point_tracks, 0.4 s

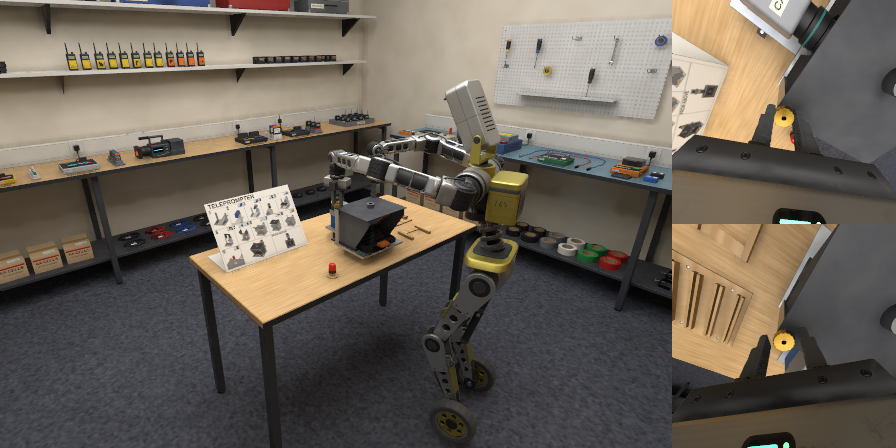R 177 -145 1950, 1 92 39, -14 39 -91, 40. L 7 -88 1820, 1 92 39, 87 19 -46, 25. Base. Camera 874, -1 -92 -39
0: (373.4, 167.4, 1.903)
1: (373.1, 190.2, 1.977)
2: (372.4, 194.3, 1.923)
10: (336.4, 176.6, 1.772)
11: (341.1, 203.8, 1.809)
12: (332.2, 202.1, 1.830)
base: (0.000, 0.000, 0.000)

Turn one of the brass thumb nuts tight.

0: (373.3, 167.7, 1.903)
1: (373.2, 191.8, 1.959)
2: (372.2, 193.1, 1.941)
10: (336.4, 176.8, 1.772)
11: (338.4, 203.6, 1.814)
12: (334.9, 202.7, 1.825)
